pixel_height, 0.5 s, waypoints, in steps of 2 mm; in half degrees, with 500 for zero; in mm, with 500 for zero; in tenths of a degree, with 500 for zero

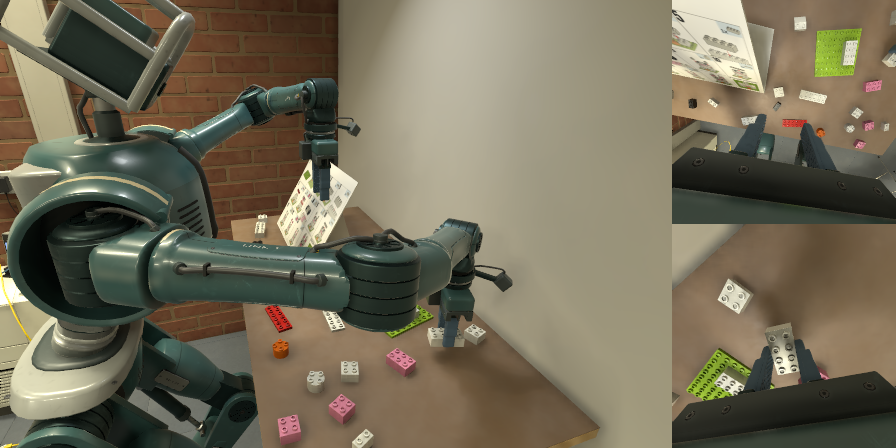R 217 475 569, 1 100 1, -2 1 -100, 30. L -34 252 787, -1 100 0, 30 0 -95, 49. Base. Camera 1287, 0 39 92, 100 0 0

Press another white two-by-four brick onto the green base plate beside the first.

R394284420499442501490 L320190517 B500500500
